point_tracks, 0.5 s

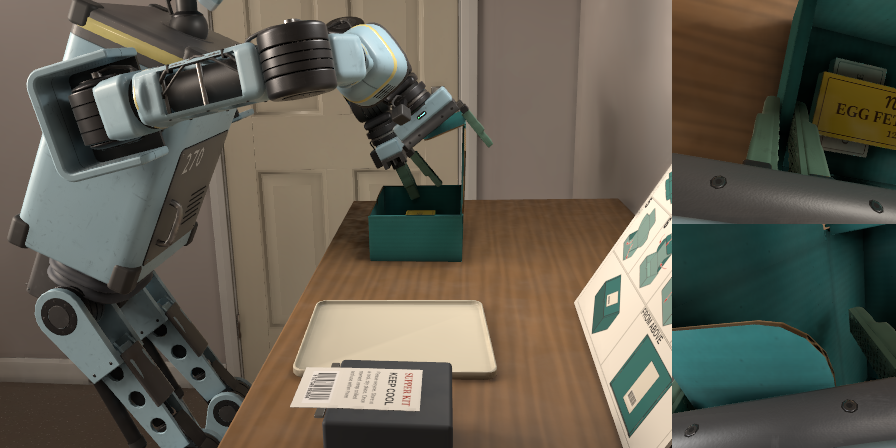R 220 -112 1228, 65 75 9, -74 60 30, 100. L 161 -66 1441, 46 87 17, -17 27 -95, 9. Base. Camera 390, -5 -96 -26
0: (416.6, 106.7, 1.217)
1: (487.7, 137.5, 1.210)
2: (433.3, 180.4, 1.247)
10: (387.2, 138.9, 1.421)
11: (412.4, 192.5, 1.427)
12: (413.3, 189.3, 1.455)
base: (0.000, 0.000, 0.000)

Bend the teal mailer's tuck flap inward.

0: (378.5, 62.6, 1.208)
1: (450.3, 92.5, 1.201)
2: (397.1, 137.6, 1.238)
10: (387.3, 139.0, 1.421)
11: (412.6, 192.2, 1.432)
12: (413.2, 190.0, 1.451)
